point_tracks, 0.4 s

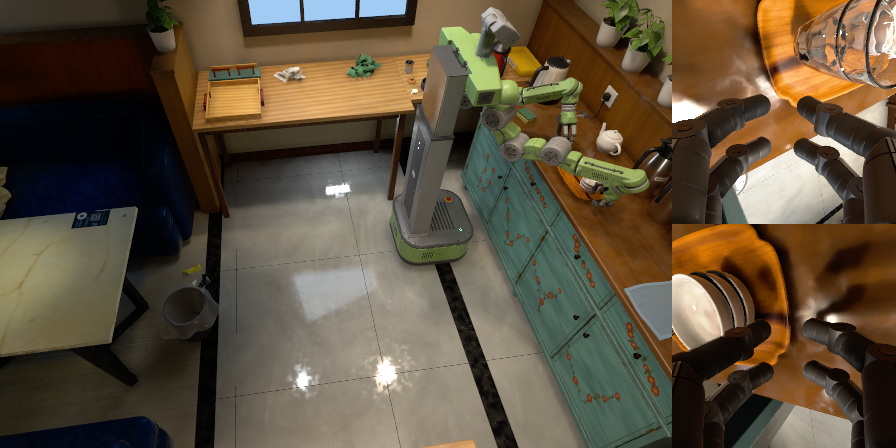R 1164 -124 1900, 4 16 99, -1 99 -16, 22, tips 19 -16 146, 18 22 147, -18 23 147, -18 -17 146. L 1108 -394 2069, 9 93 36, -10 36 -93, 18, tips 18 17 146, 18 -18 147, -18 -17 147, -18 16 146. Base. Camera 2312, 0 -63 -77
0: (613.6, 188.6, 1.781)
1: (596.8, 190.5, 1.903)
2: (597.7, 199.7, 1.896)
3: (0.019, -0.016, 0.146)
4: (0.018, 0.022, 0.147)
5: (-0.018, 0.023, 0.147)
6: (-0.018, -0.017, 0.146)
10: (566.9, 116.1, 2.026)
11: (565.8, 142.2, 2.051)
12: (562.7, 140.7, 2.087)
13: (0.018, 0.017, 0.146)
14: (0.018, -0.018, 0.147)
15: (-0.018, -0.017, 0.147)
16: (-0.018, 0.016, 0.146)
base: (0.000, 0.000, 0.000)

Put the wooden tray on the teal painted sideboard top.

0: (608.6, 180.7, 1.751)
1: (595.8, 188.2, 1.869)
2: (596.2, 196.1, 1.858)
4: (0.018, 0.016, 0.146)
5: (-0.018, 0.016, 0.147)
6: (-0.018, -0.016, 0.146)
10: (565.6, 114.1, 2.016)
11: (564.0, 140.3, 2.044)
12: (561.3, 138.6, 2.079)
14: (0.018, -0.017, 0.147)
15: (-0.018, -0.016, 0.147)
